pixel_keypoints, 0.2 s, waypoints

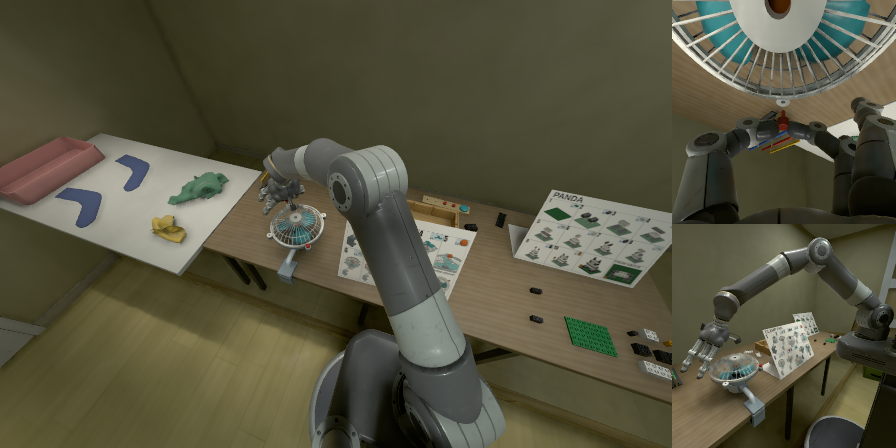R -209 -105 933, -17 25 95, -92 31 -24, 8, tips 0 -18 157, 30 96 176, 0 14 160, -30 95 176. Base. Camera 851, 0 -61 -79

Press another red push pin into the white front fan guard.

R448446507451462504448463508t500512493i500500500m500480488r500500500 B500500500
